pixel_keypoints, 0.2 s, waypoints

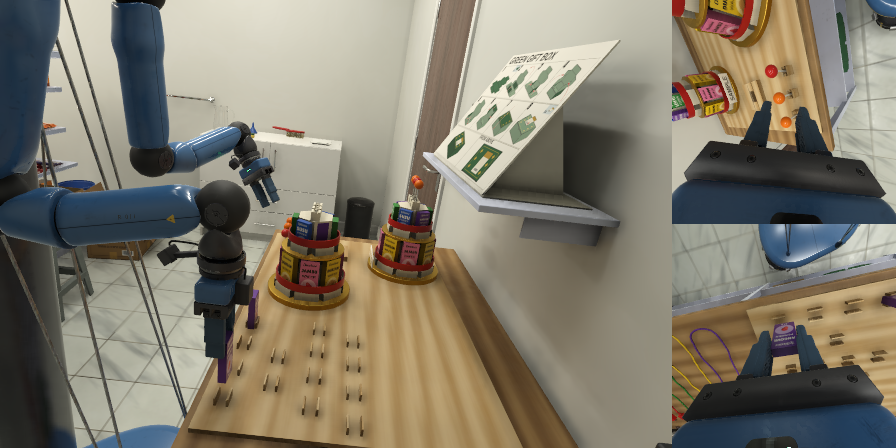R -184 185 655, -11 94 33, 5 -32 94, 35. L -203 -72 1266, 42 91 3, -74 32 59, 36. Base. Camera 523, 11 -94 -33

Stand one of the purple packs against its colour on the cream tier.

R392534550384646552396622542 L417411500428468500439459500 B500500500
